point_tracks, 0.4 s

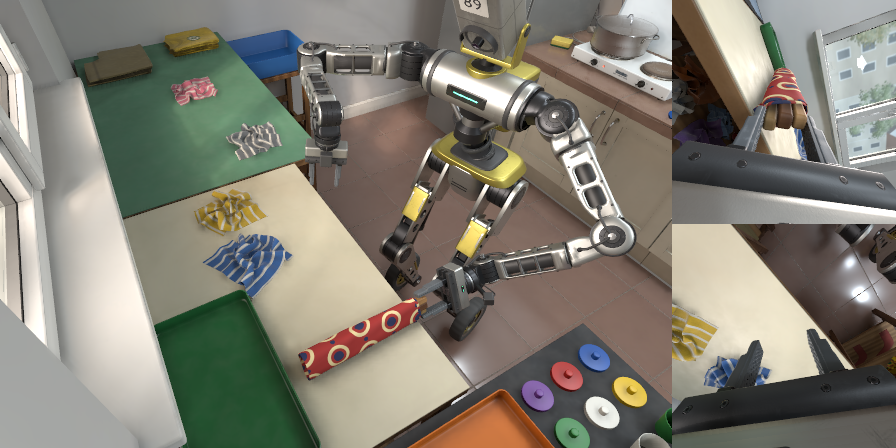R -33 -123 1213, -8 73 68, 100 6 5, 58. L 209 194 1041, -87 36 -34, -26 -92 -30, 47. Base. Camera 919, 0 -70 -72
0: (325.9, 143.0, 1.132)
1: (309.4, 178.6, 1.211)
2: (337.1, 180.4, 1.215)
10: (459.4, 282.7, 1.081)
11: (418.3, 290.8, 1.030)
12: (423.9, 314.7, 1.051)
base: (0.000, 0.000, 0.000)

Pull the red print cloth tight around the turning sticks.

0: (325.0, 148.5, 1.119)
1: (306.8, 182.9, 1.200)
2: (335.8, 187.9, 1.197)
10: (451.8, 274.5, 1.099)
11: (413.7, 289.4, 1.051)
12: (413.9, 297.6, 1.066)
